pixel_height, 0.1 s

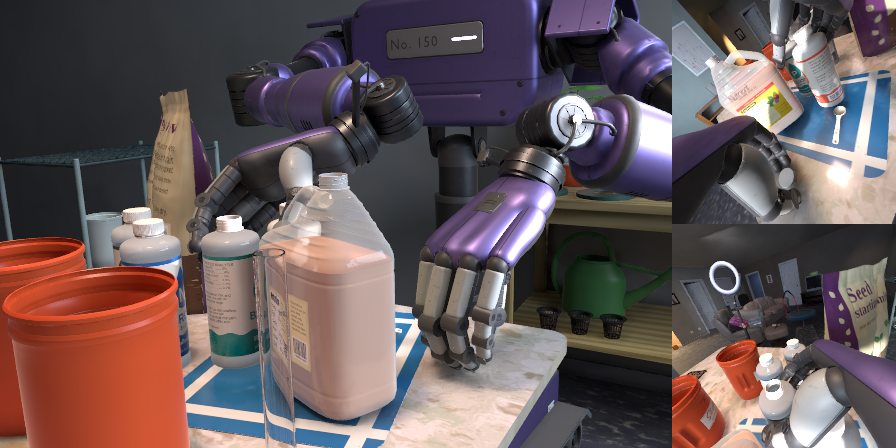R -155 214 882, -34 68 -65, -89 0 46, 97, tips 26 21 218, 37 143 219, 7 144 219, -22 144 213, -48 148 191. L 175 359 845, 0 100 0, 82 0 57, 53, tips 27 -42 217, 36 -121 220, 7 -122 219, -22 -122 213, -48 -126 191. Camera 386, -1 21 98, 100 4 0

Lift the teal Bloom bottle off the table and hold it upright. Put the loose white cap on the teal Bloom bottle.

R235245173500500500501t500500500i500500500m500500500r500500500l500500500 L466339028500500500501t500500500i500500500m500500500r500500500l500500500
